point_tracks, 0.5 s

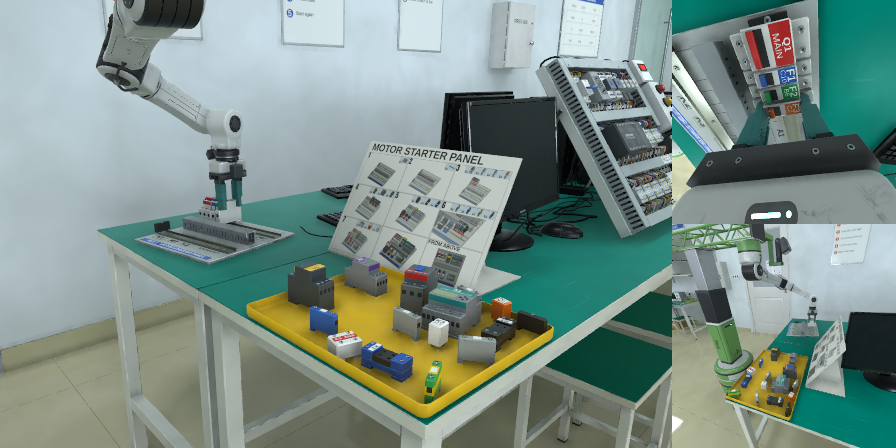R -300 -58 1504, 0 97 26, 61 -21 77, 44. Base. Camera 418, 0 -96 -26
0: (226.3, 160.2, 1.473)
1: (219.9, 204.6, 1.479)
2: (237.2, 200.6, 1.528)
base: (0.000, 0.000, 0.000)

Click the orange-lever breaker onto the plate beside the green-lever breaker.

0: (226.7, 165.7, 1.477)
1: (221.6, 209.7, 1.487)
2: (236.2, 206.1, 1.528)
